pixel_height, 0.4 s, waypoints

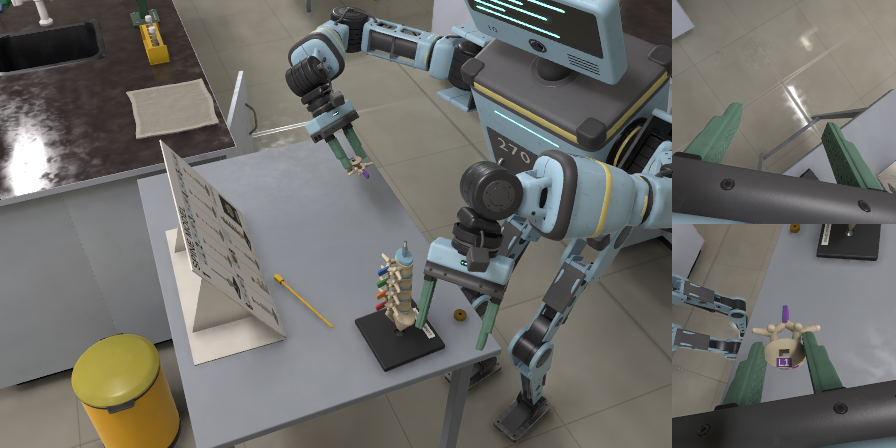R 20 855 1149, 48 74 -46, -69 0 -72, 36. L 149 728 569, -23 87 -45, -90 -1 44, 78. Base. Camera 1057, -2 67 74, 100 2 0

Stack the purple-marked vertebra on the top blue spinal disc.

R359158258500549499464 L450329328
